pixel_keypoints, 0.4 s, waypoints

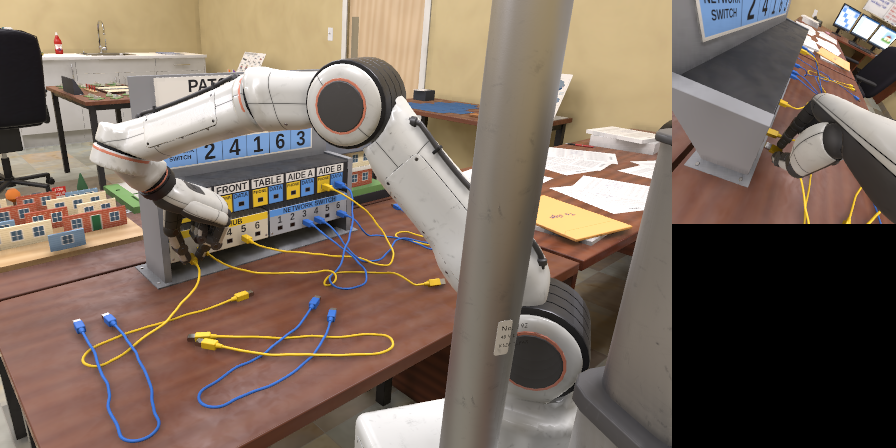R -285 59 1045, -16 84 52, 80 -19 56, 1, tips 22 49 177, 23 78 178, 9 64 88, -14 62 79, -32 59 72. Base. Camera 508, 2 -93 -36

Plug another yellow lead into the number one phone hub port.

R360466500355544502362540499t501511497i502491497m500500500r500500500l501500500 B500500500
